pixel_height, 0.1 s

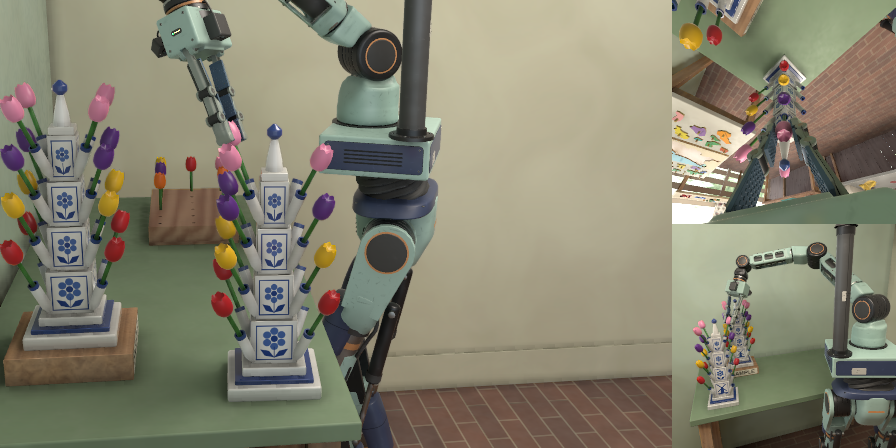R -154 260 1327, 36 88 -30, 43 13 89, 24. Base. Camera 643, 1 29 96, 100 -3 0

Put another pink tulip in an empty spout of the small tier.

R229131379500500500476 B500500500
